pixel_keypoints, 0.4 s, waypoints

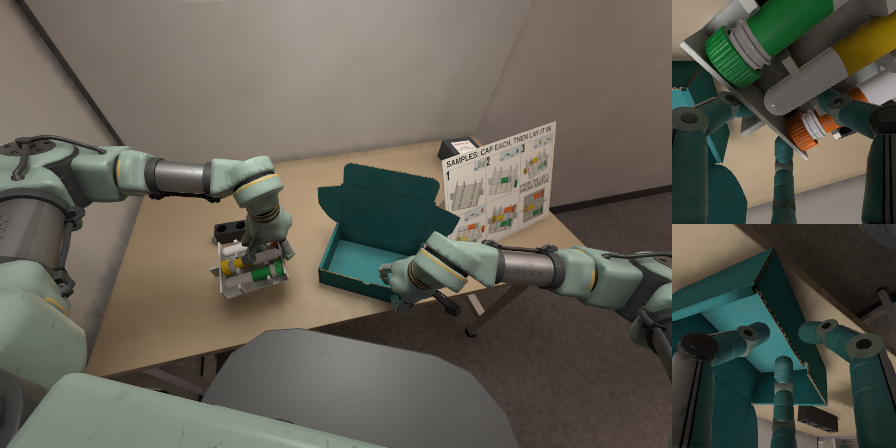R 140 148 622, -11 39 91, -94 26 -23, 30, tips 0 -23 146, 20 12 147, -20 11 147. L -144 50 646, -4 50 86, -97 19 -15, 48, tips 0 39 147, 27 -16 145, -22 -13 144. Base. Camera 665, 0 -64 -77

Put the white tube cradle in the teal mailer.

R632552371595567394579574382t500500500i500501500m500500500 L438490501435532502457526497t500478494i492518494m500510498 B500500500
